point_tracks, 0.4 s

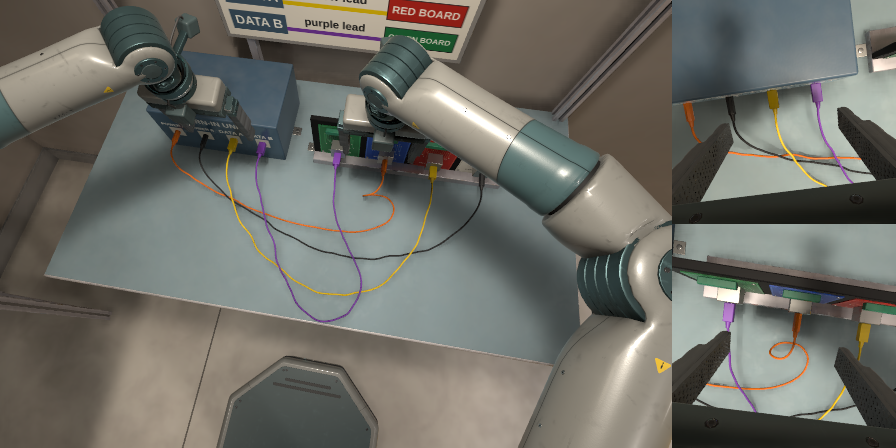R 84 -143 669, 4 13 99, 99 15 -6, 116. L -236 -193 694, 6 13 99, 98 16 -8, 117. Base. Camera 769, -2 -33 -94
0: (384.0, 124.3, 0.550)
1: (343.6, 145.3, 0.674)
2: (413.0, 154.8, 0.665)
10: (190.5, 99.0, 0.575)
11: (251.2, 132.6, 0.689)
12: (186.6, 123.3, 0.699)
base: (0.000, 0.000, 0.000)

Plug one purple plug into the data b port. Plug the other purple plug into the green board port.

0: (436.3, 116.5, 0.496)
1: (378.8, 140.2, 0.620)
2: (461.4, 151.9, 0.610)
10: (145.6, 79.5, 0.527)
11: (221.3, 119.2, 0.641)
12: (146.4, 108.9, 0.651)
